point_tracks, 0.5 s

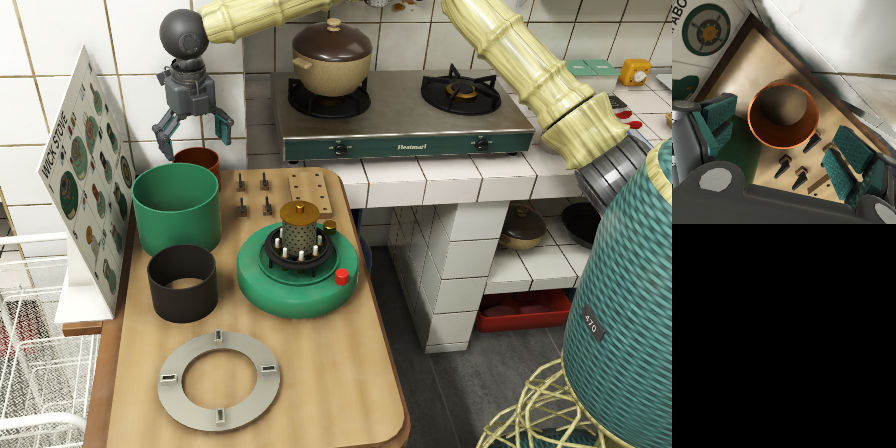R -281 -156 1249, -6 78 63, 83 -31 46, 108. Camera 800, 6 -77 -63
0: (189.3, 90.6, 1.174)
1: (163.9, 153.6, 1.219)
2: (223.8, 137.2, 1.279)

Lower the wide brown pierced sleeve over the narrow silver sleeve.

0: (190.2, 108.4, 1.197)
1: (165.1, 169.6, 1.242)
2: (223.9, 152.8, 1.302)
